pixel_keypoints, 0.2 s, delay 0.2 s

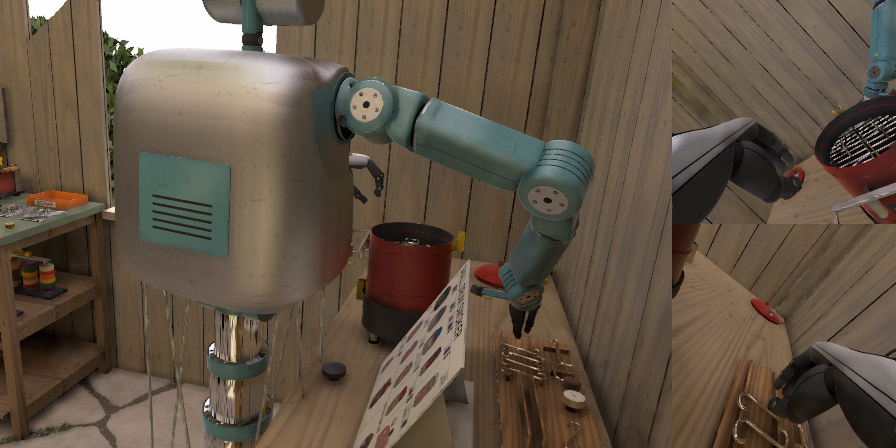R 411 235 1197, 6 88 46, 57 -41 71, 13, tips 15 33 124, 21 60 125, 4 61 125. L 84 -72 1319, 45 85 29, -89 46 3, 21, tips 15 -29 125, 21 -64 125, 4 -65 125. Base. Camera 1401, 6 -96 -27

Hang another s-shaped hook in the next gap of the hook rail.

R688596497681670496686655500t500500500i500500500 L512390500527459500539450500t500500499i500500500m500500500
